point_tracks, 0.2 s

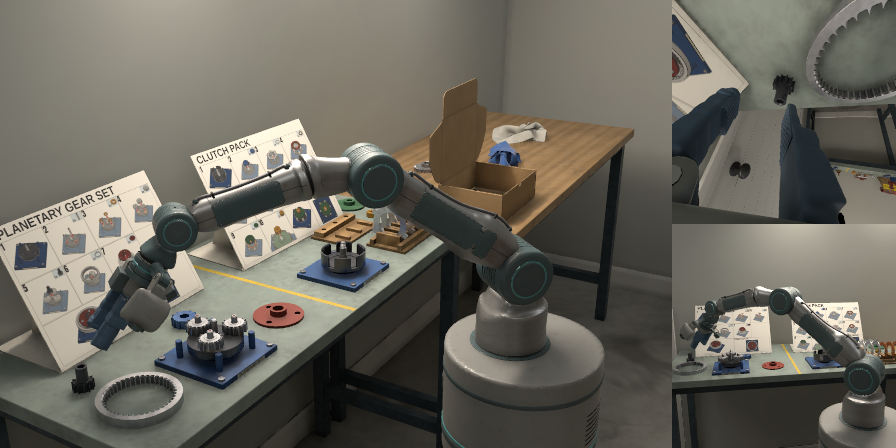R -425 211 1524, -55 83 8, 38 33 -86, 54. Base. Camera 838, -2 -93 -36
0: (135.6, 284.8, 1.514)
1: (97.5, 330.5, 1.555)
2: (103.2, 348.9, 1.492)
base: (0.000, 0.000, 0.000)

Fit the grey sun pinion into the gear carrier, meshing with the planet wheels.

0: (115.4, 294.1, 1.504)
1: (77.4, 339.3, 1.546)
2: (81.6, 358.3, 1.482)
